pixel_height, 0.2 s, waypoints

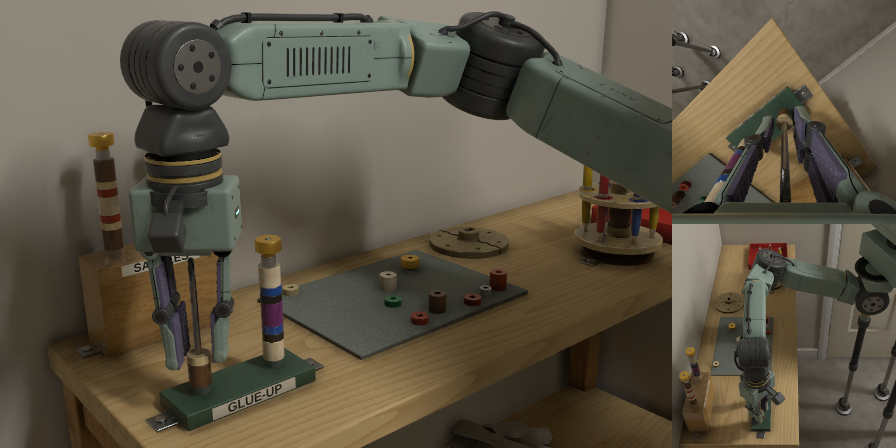R -131 306 623, 0 100 0, -100 0 3, 25. Camera 374, -1 30 95, 100 2 0

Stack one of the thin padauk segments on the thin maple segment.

R197336072500500500508
